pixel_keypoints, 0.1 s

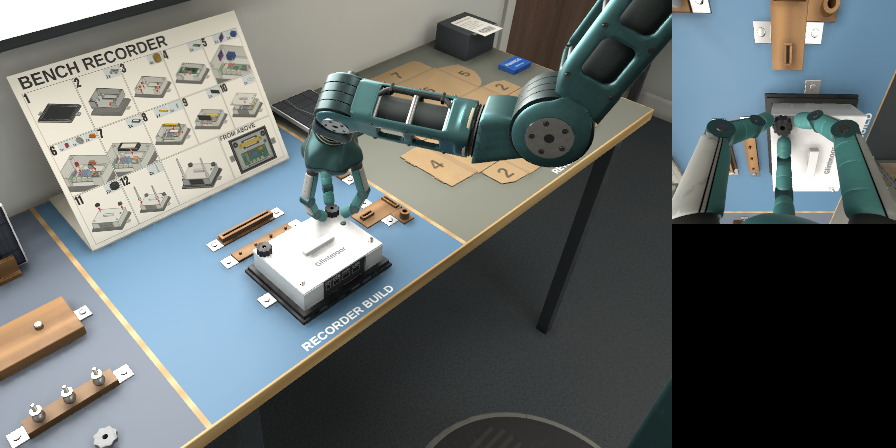R -6 -29 984, 0 76 65, 23 63 -74, 29, tips 0 -23 152, 20 11 152, -19 11 152. Base. Camera 1486, 1 -76 -65

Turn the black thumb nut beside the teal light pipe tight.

R496382500487463495503482506t500500500i500500500m500500500 B500500500
